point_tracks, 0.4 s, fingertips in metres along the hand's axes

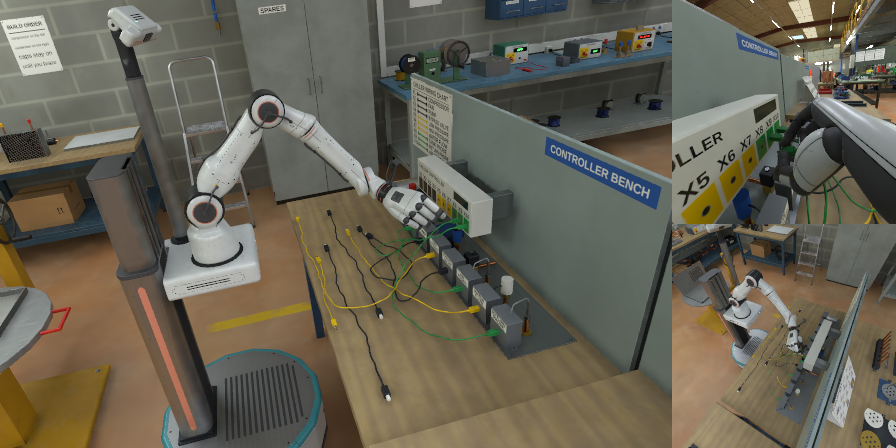R 342 -11 1475, 82 54 19, 17 9 -98, 0, tips 23 52 155, 27 81 157, 9 65 88, -15 61 79, -32 60 71. Base. Camera 912, -11 -88 -47
0: (412.1, 199.1, 1.452)
1: (440.5, 219.3, 1.485)
2: (443.0, 219.8, 1.465)
3 thumb: (0.023, 0.052, 0.155)
4 index: (0.027, 0.081, 0.157)
5 middle: (0.009, 0.065, 0.088)
6 ring: (-0.015, 0.061, 0.079)
7 little: (-0.032, 0.060, 0.071)
base: (0.000, 0.000, 0.000)

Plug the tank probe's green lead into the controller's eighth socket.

0: (407.1, 199.7, 1.449)
1: (435.6, 220.0, 1.482)
2: (438.0, 220.5, 1.462)
3 thumb: (0.026, 0.062, 0.150)
4 index: (0.028, 0.071, 0.152)
5 middle: (0.009, 0.065, 0.089)
7 little: (-0.031, 0.060, 0.072)
